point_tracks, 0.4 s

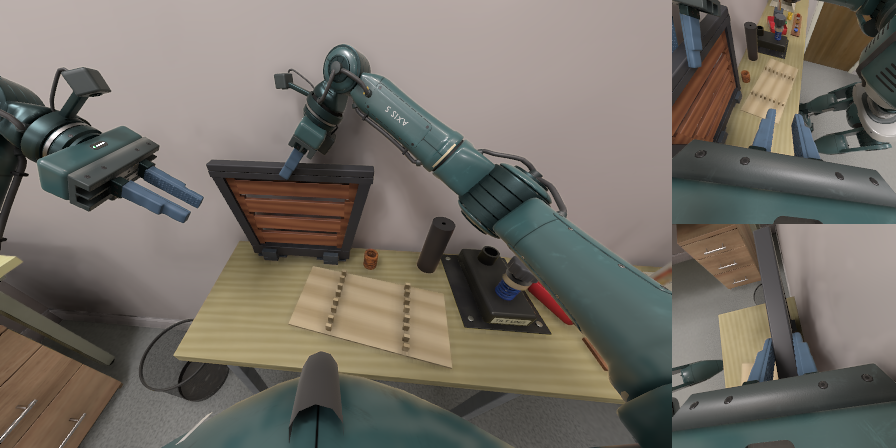R -101 -118 474, -57 59 57, 9 -65 75, 25. L -212 -26 316, 79 51 35, -8 66 -75, 24. Base. Head -3 41. Camera 496, 0 -76 -65
0: (317.2, 119.1, 0.405)
1: (284.6, 172.6, 0.457)
2: (289.9, 162.6, 0.491)
10: (84.7, 152.2, 0.274)
11: (175.6, 214.5, 0.300)
12: (193.8, 196.0, 0.333)
base: (0.000, 0.000, 0.000)
head: (-0.059, 0.713)

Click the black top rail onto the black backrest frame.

0: (317.1, 117.9, 0.404)
1: (286.0, 169.0, 0.465)
2: (288.5, 164.3, 0.481)
10: (84.0, 151.5, 0.273)
11: (175.3, 214.0, 0.299)
12: (193.5, 195.5, 0.332)
